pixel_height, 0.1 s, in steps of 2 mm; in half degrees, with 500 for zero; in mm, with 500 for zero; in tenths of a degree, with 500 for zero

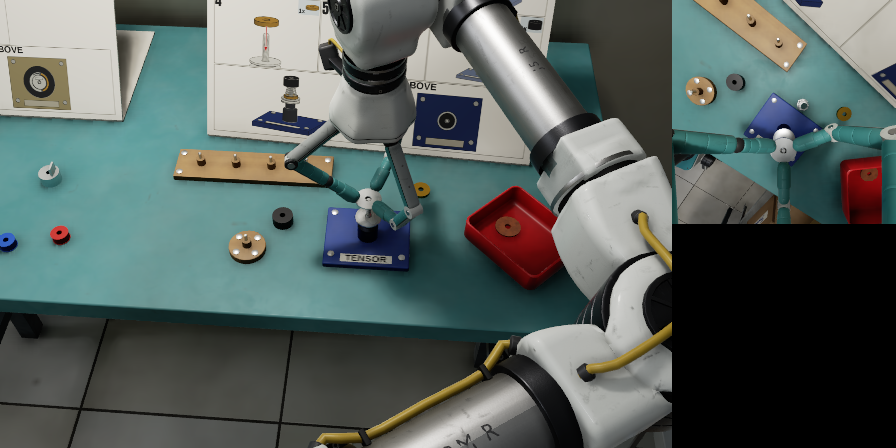R 29 691 564, 0 100 0, 100 0 3, 22, tips 0 -17 166, 16 9 167, -15 9 167. Base. Camera 1622, -1 78 62, 100 1 0

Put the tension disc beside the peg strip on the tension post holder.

R368215462500513500485t500505498i491496496m507495496 B500500500
